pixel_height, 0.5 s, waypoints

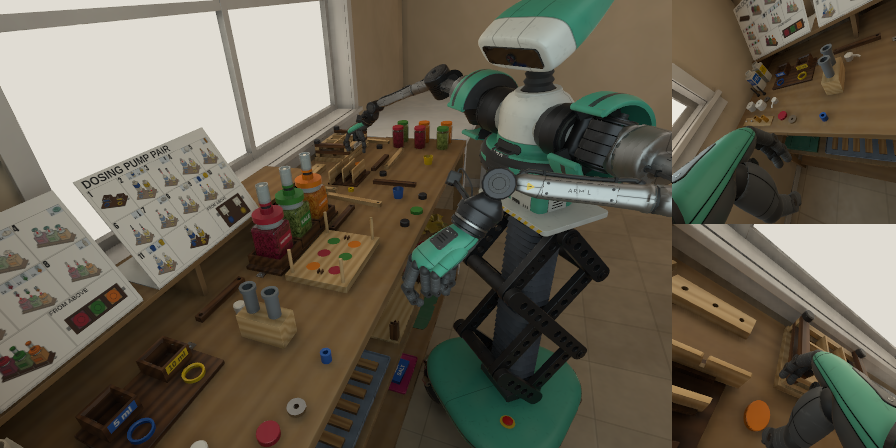R 33 590 1751, 0 100 1, -80 -1 60, 66, tips 15 6 125, 24 87 126, 7 87 125, -10 40 66, -21 39 59. L 123 464 556, 1 100 1, 96 -1 27, 38, tips 15 -20 125, 24 -73 125, 7 -73 126, -10 -40 66, -21 -39 60. Base. Camera 670, -5 48 87, 99 10 0

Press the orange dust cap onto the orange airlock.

R356153058500500500501i500500500m499502500r500500500l500500500 L430292206500500500501t500500500i500500500m500500500r500500500l500500500 B500500500
